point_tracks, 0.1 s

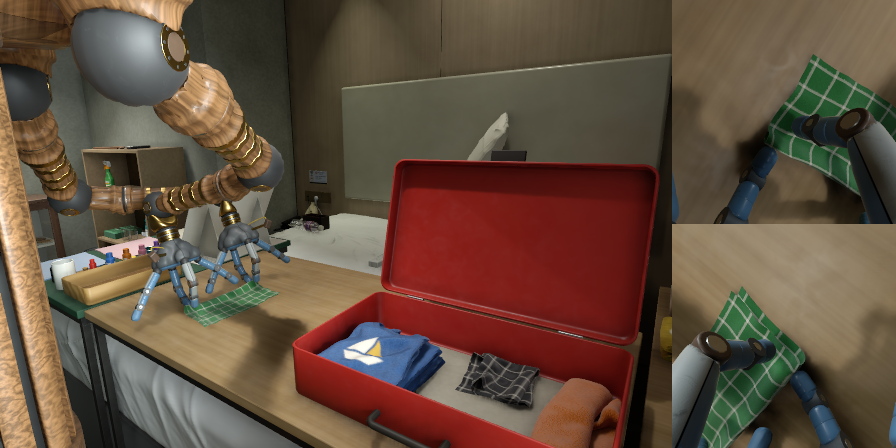R -403 217 1189, 33 95 -2, -59 22 78, 30, tips 0 -25 179, 143 0 160, 0 24 178, -142 0 160. L -267 171 1359, 34 94 -1, 59 -22 -78, 29, tips 0 25 179, 142 0 161, 0 -24 178, -142 0 161. Base. Camera 502, -4 -97 -23
0: (175.8, 260.1, 1.191)
1: (192.6, 300.4, 1.170)
2: (186.7, 301.8, 1.208)
3: (0.000, -0.025, 0.179)
4: (0.143, 0.000, 0.160)
5: (0.000, 0.024, 0.178)
6: (-0.142, 0.000, 0.160)
10: (238.1, 241.2, 1.360)
11: (254.2, 275.8, 1.340)
12: (247.5, 277.8, 1.378)
13: (0.000, 0.025, 0.179)
14: (0.142, 0.000, 0.161)
15: (0.000, -0.024, 0.178)
16: (-0.142, 0.000, 0.161)
base: (0.000, 0.000, 0.000)

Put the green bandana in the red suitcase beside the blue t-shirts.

0: (175.8, 260.1, 1.191)
1: (192.7, 300.4, 1.169)
2: (186.7, 301.8, 1.209)
3: (0.000, -0.026, 0.178)
4: (0.146, 0.000, 0.158)
5: (0.000, 0.025, 0.179)
6: (-0.146, 0.000, 0.157)
10: (238.1, 241.2, 1.360)
11: (254.3, 275.8, 1.339)
12: (247.4, 277.8, 1.378)
14: (0.146, 0.000, 0.158)
15: (0.000, -0.026, 0.179)
16: (-0.145, 0.000, 0.158)
